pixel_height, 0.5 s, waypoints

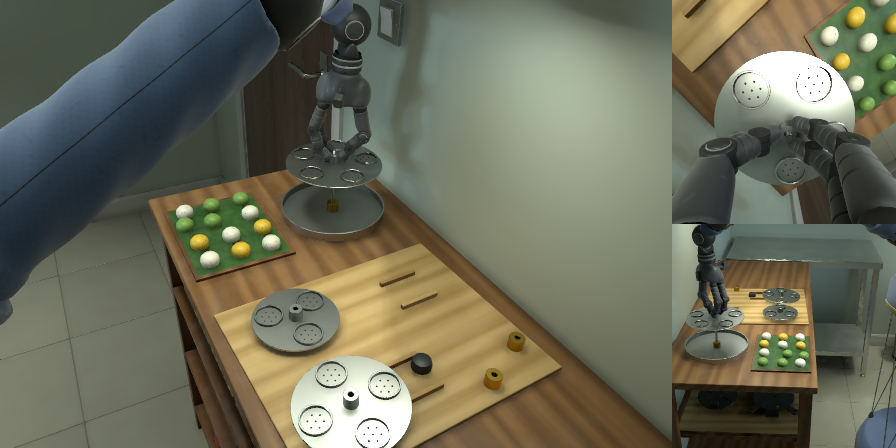R 19 551 1070, -7 100 -1, -97 -6 22, 10, tips 0 -15 176, 15 19 178, -15 16 177. Base. Camera 710, 2 57 82, 100 -3 0

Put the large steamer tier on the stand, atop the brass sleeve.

R335184075500500500490t500518492i500480491m500487495 B500500500
